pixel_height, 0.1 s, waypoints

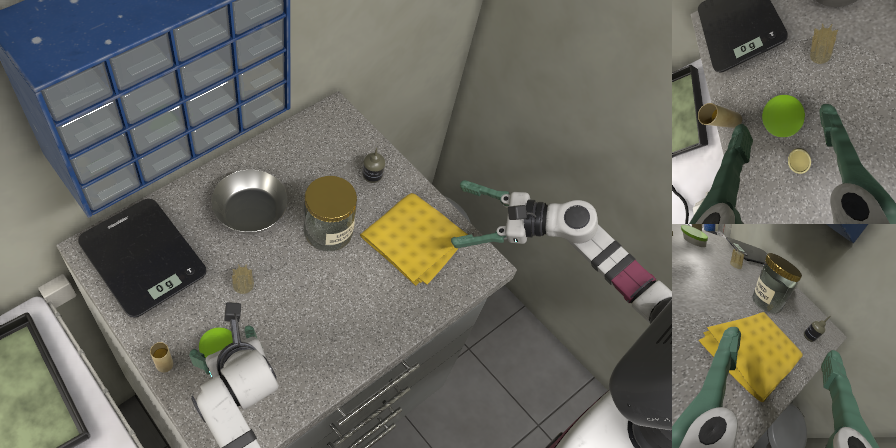R 300 1165 768, -91 33 26, 18 -24 95, 100. L -131 1193 501, -29 78 56, 89 0 46, 85. Camera 1268, 4 84 53, 100 -5 0

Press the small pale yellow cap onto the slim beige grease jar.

R462214103500500500500 L236369069496498498468
